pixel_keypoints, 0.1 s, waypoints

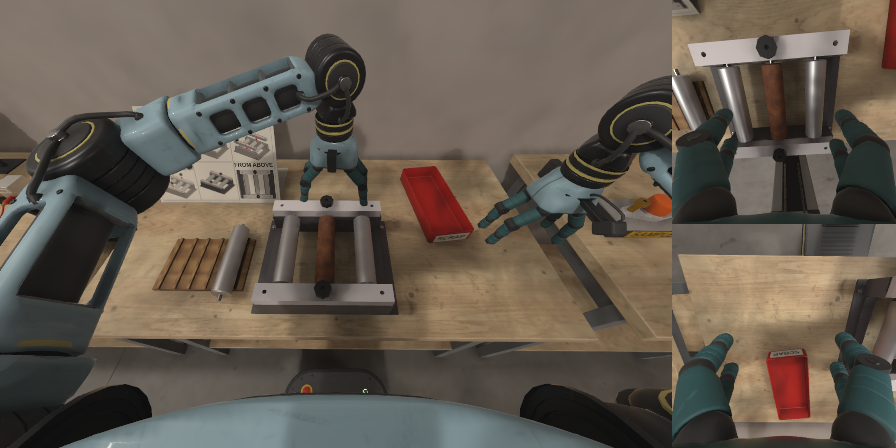R 353 12 426, 0 61 79, -100 1 -1, 107, tips 19 -61 132, 19 62 132, -19 62 132, -19 -62 132. L -3 -67 470, 0 61 79, 100 7 -5, 107, tips 19 61 131, 19 -62 131, -19 -62 131, -19 62 131. Base. Head 0 53. Camera 585, 0 -61 -80

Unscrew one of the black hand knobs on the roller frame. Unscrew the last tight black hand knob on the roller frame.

R712445500694513500636513501t500507500i500492500m500492500r500508500 L495374532522458511472441539t500493500i500508500m500508500r500492500 B500500500 E498499
